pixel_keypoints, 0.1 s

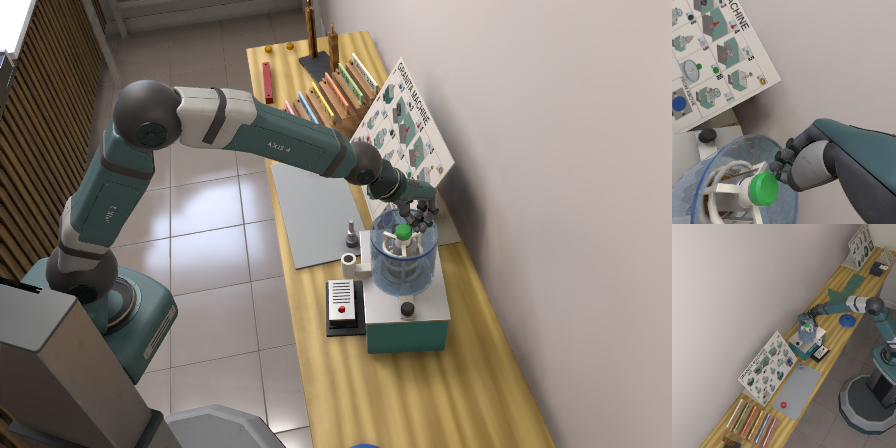R 164 4 1186, 15 78 61, 87 -39 29, 0, tips 14 46 123, 24 49 124, 7 53 125. Base. Camera 1954, -6 -67 -74

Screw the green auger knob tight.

R580432492574505500586499499t504521490i497490495m498488494 B500500500
